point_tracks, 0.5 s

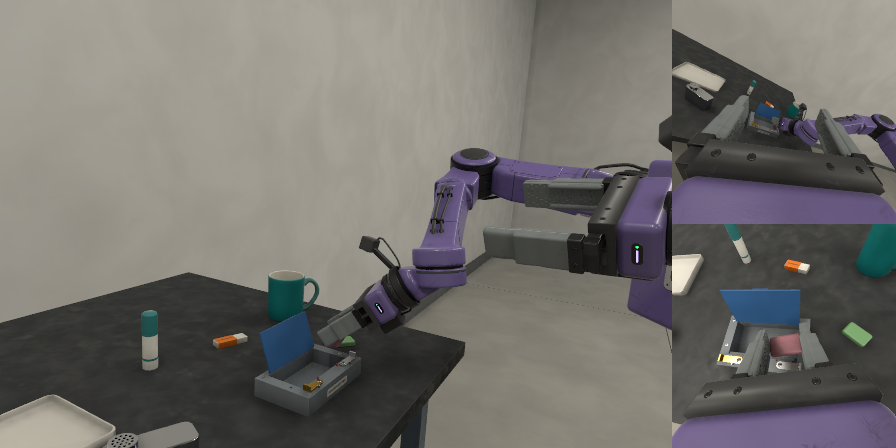R -5 176 799, -78 54 32, 29 -15 95, 43. L 179 -7 470, -76 -8 65, 60 -46 65, 94. Camera 391, 5 -98 -17
0: (390.8, 293.6, 0.760)
1: (326.1, 336.2, 0.769)
2: (337.2, 322.6, 0.828)
10: (665.8, 225.4, 0.392)
11: (537.5, 191.0, 0.507)
12: (495.5, 244.0, 0.433)

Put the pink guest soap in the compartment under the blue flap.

0: (359.2, 328.8, 0.717)
1: (295.9, 365.0, 0.754)
2: (314.3, 353.1, 0.799)
10: (666.4, 225.6, 0.392)
11: (537.9, 191.0, 0.507)
12: (495.8, 244.0, 0.433)
